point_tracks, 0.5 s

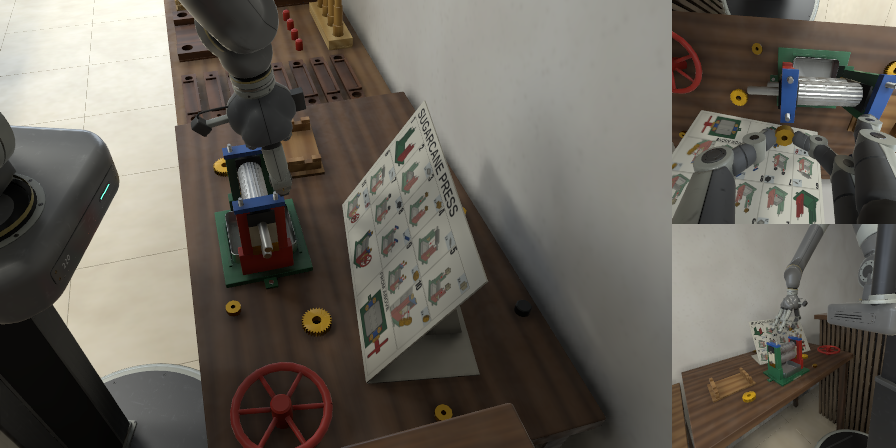R -93 -80 900, 11 64 76, -26 -72 65, 20, tips 0 -23 175, 30 103 173, 0 21 177, -30 103 173. Base. Camera 845, 0 -69 -73
0: (262.5, 116.8, 0.809)
1: (280.6, 182.4, 0.887)
2: (275.9, 166.4, 0.913)
3: (0.000, -0.023, 0.175)
4: (0.030, 0.103, 0.173)
5: (0.000, 0.021, 0.177)
6: (-0.030, 0.103, 0.173)
base: (0.000, 0.000, 0.000)

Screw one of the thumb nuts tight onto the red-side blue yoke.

0: (256.1, 120.9, 0.819)
1: (273.2, 182.5, 0.902)
2: (270.4, 172.3, 0.918)
3: (0.000, 0.004, 0.163)
4: (0.030, 0.109, 0.169)
5: (0.000, -0.019, 0.156)
6: (-0.030, 0.109, 0.169)
